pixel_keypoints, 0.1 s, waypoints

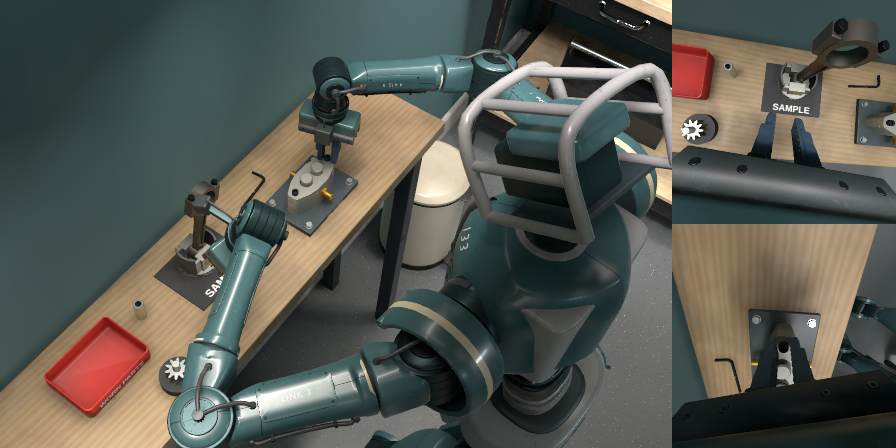R -16 -139 1628, -4 59 81, 95 28 -15, 17. L -193 54 1387, -39 26 88, 66 -60 46, 22. Base. Camera 1320, 4 -58 -81

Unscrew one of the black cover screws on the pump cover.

R493333500485388503497404497 L408520499396534499378557499 B500500500
